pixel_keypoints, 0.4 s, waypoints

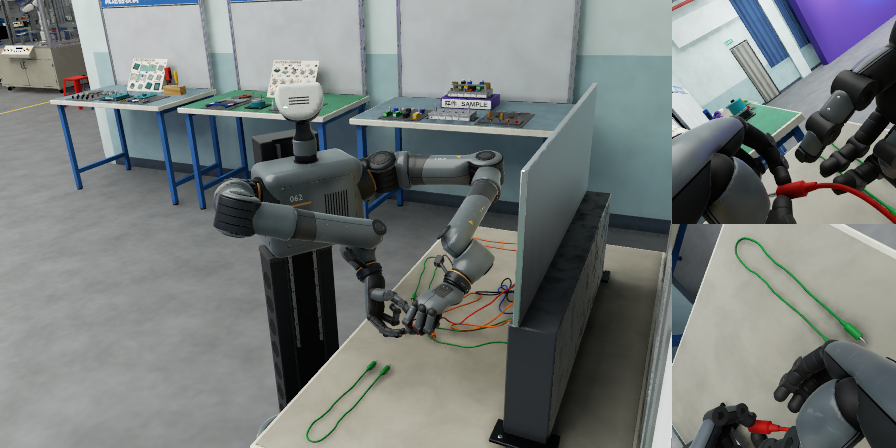R 155 224 1433, 75 37 -55, -32 93 19, 36, tips 17 20 123, 26 73 124, 6 73 124, -13 41 66. L 185 253 1396, -27 93 22, 69 3 73, 0, tips 17 -33 107, 25 -55 109, 6 -45 64, -14 -42 57. Base. Camera 921, -6 -92 -39

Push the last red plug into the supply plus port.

R525609500t500500500i500500500m500500500r500500500 L596593500583664502576665498t503491496i499509495m500500500r500500500 B500500523
